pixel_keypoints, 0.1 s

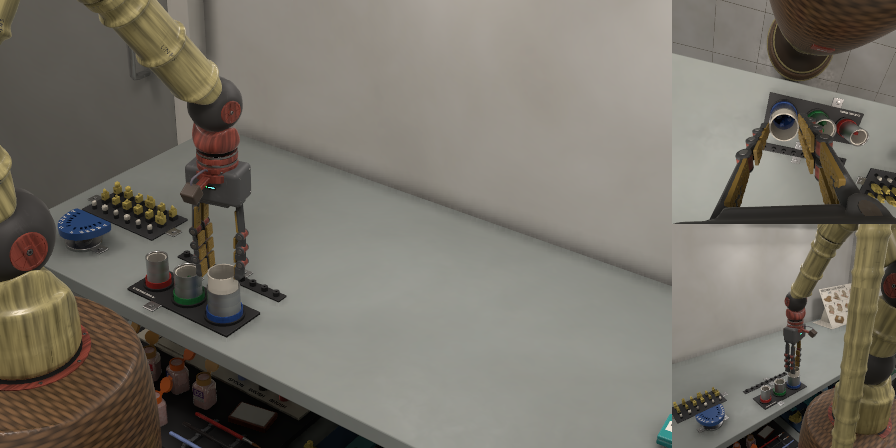R -183 62 1796, -1 87 50, -93 -20 31, 47. Base. Camera 1063, 0 -86 -50

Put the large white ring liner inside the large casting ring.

R383464501403567502370555501 B500500500
